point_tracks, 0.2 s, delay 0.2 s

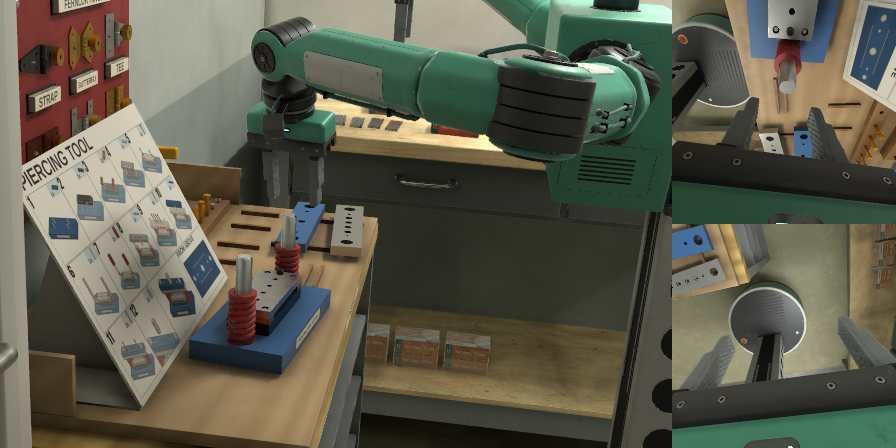R 125 -356 1853, -7 95 30, 16 -29 94, 110. L -57 -44 1363, 2 86 51, -93 -17 32, 52. Base. Camera 566, 6 -95 -31
0: (407.2, -32.3, 1.816)
1: (398.2, 37.4, 1.792)
2: (404.6, 29.8, 1.914)
10: (289.7, 111.8, 1.301)
11: (269.7, 187.2, 1.374)
12: (317.5, 195.5, 1.351)
base: (0.000, 0.000, 0.000)

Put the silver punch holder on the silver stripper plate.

0: (406.9, -32.2, 1.817)
1: (398.0, 37.4, 1.792)
2: (404.4, 29.8, 1.915)
10: (311.0, 109.6, 1.386)
11: (284.8, 182.7, 1.452)
12: (336.1, 190.2, 1.433)
